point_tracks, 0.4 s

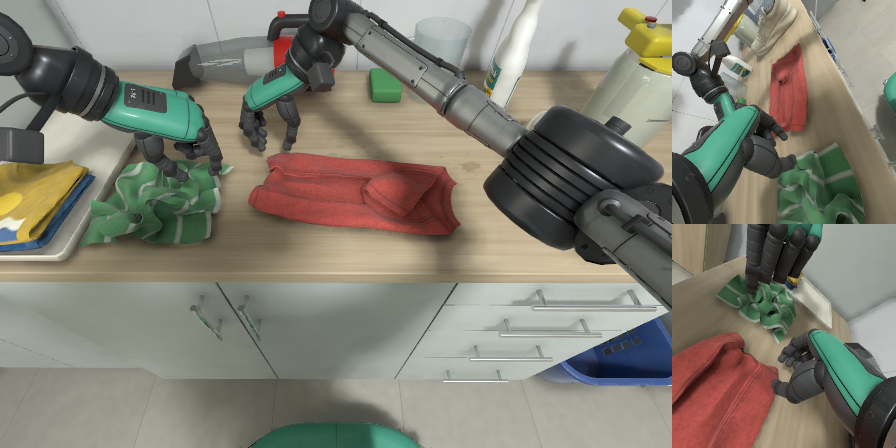R -108 -141 562, -4 60 80, -100 -3 -2, 28, tips 15 25 124, 21 68 125, 4 69 125, -12 70 122, -27 71 109. L -197 -74 454, -5 46 88, -96 21 -16, 14, tips 15 -26 124, 15 -68 126, 6 -43 74, -10 -40 66, -21 -39 59. Base. Head 0 46. Camera 1293, 0 -60 -80
0: (263.5, 75.8, 0.466)
1: (286.9, 142.7, 0.562)
2: (259.1, 141.6, 0.561)
3: (0.015, 0.025, 0.124)
4: (0.021, 0.068, 0.125)
5: (0.004, 0.069, 0.125)
6: (-0.012, 0.070, 0.122)
7: (-0.027, 0.071, 0.109)
10: (158.1, 102.8, 0.348)
11: (183.0, 172.6, 0.451)
12: (208.0, 168.1, 0.457)
13: (0.015, -0.026, 0.124)
14: (0.015, -0.068, 0.126)
15: (0.006, -0.043, 0.074)
16: (-0.010, -0.040, 0.066)
17: (-0.021, -0.039, 0.059)
base: (0.000, 0.000, 0.000)
head: (0.001, 0.801)

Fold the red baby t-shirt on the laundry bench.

0: (263.4, 75.6, 0.466)
1: (286.8, 142.6, 0.562)
2: (259.0, 141.5, 0.561)
7: (-0.028, 0.072, 0.109)
10: (185.6, 113.9, 0.364)
11: (207.2, 174.7, 0.471)
12: (230.6, 173.7, 0.473)
13: (0.015, -0.025, 0.124)
14: (0.014, -0.068, 0.125)
17: (-0.021, -0.040, 0.059)
